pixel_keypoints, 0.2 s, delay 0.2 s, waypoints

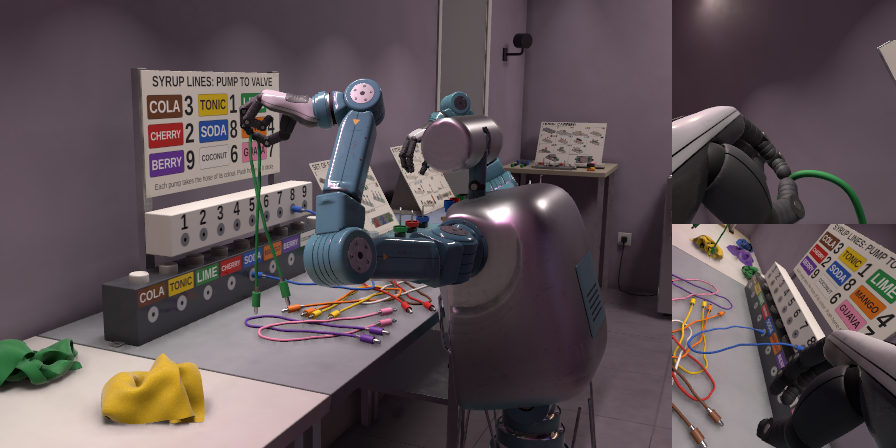R 222 -152 2135, -15 99 6, -87 -11 -47, 25, tips 15 27 125, 24 66 125, 6 67 125. L -159 -156 1399, -68 63 37, 73 61 31, 0, tips 17 -37 107, 19 -53 108, 7 -45 63. Base. Camera 520, 0 -98 -18

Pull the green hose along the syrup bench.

R586352500586418501571415499t500499499i500500500m500500500 L455301501415375501407364501t502490495i502509494m500500500 B500500500
